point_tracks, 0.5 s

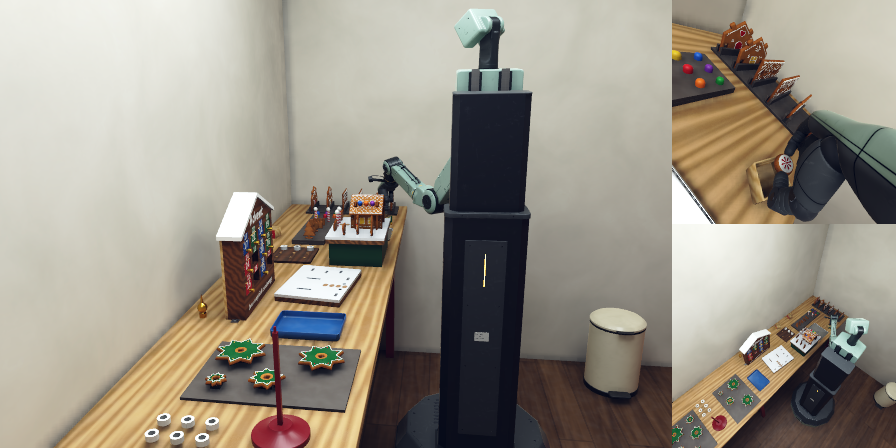R 225 -65 2724, 3 96 28, -8 -27 96, 16, tips 23 32 129, 23 80 130, 8 53 80, -13 51 71. Base. Camera 1611, -2 -96 -28
0: (383.0, 183.8, 2.691)
1: (383.8, 210.0, 2.707)
2: (382.6, 208.1, 2.742)
3: (0.023, 0.032, 0.129)
4: (0.023, 0.080, 0.130)
5: (0.008, 0.053, 0.080)
6: (-0.013, 0.051, 0.071)
base: (0.000, 0.000, 0.000)

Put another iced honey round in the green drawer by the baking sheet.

0: (383.1, 187.0, 2.693)
1: (383.7, 212.7, 2.716)
2: (382.9, 211.6, 2.735)
3: (0.023, 0.035, 0.128)
4: (0.024, 0.077, 0.129)
